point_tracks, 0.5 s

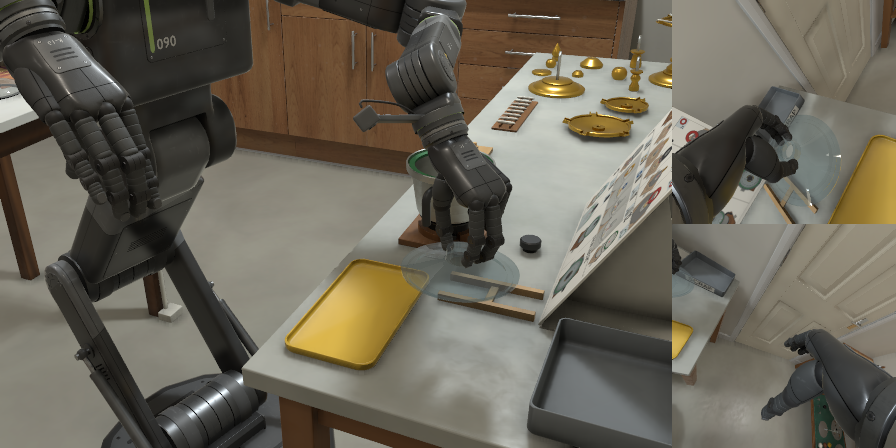R -211 -39 670, 3 89 46, 76 28 -59, 96, tips 15 -12 123, 21 106 124, 4 106 125, -13 107 122, -28 104 102. L 160 33 906, 3 89 45, -56 -36 75, 29, tips 15 -20 124, 23 -63 125, 6 -64 125, -10 -41 58, -21 -41 52. Base. Camera 584, -3 -89 -46
0: (83.6, 52.3, 0.615)
1: (73.6, 166.5, 0.704)
2: (145.2, 197.4, 0.635)
3: (0.015, -0.012, 0.123)
4: (0.021, 0.106, 0.124)
5: (0.004, 0.106, 0.125)
6: (-0.013, 0.107, 0.122)
7: (-0.028, 0.104, 0.102)
10: (466.7, 160.0, 0.852)
11: (448.8, 241.7, 0.925)
12: (475.8, 256.5, 0.888)
13: (0.015, -0.020, 0.124)
14: (0.023, -0.063, 0.125)
15: (0.006, -0.064, 0.125)
16: (-0.010, -0.041, 0.058)
17: (-0.021, -0.041, 0.052)
base: (0.000, 0.000, 0.000)

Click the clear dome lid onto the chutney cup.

0: (83.5, 52.6, 0.615)
1: (73.5, 166.7, 0.704)
2: (145.0, 197.7, 0.635)
10: (464.0, 89.4, 0.933)
11: (450.7, 171.0, 1.000)
12: (467.8, 178.7, 0.975)
13: (0.017, -0.042, 0.119)
14: (0.022, -0.053, 0.122)
15: (0.006, -0.053, 0.121)
16: (-0.011, -0.042, 0.057)
17: (-0.021, -0.042, 0.051)
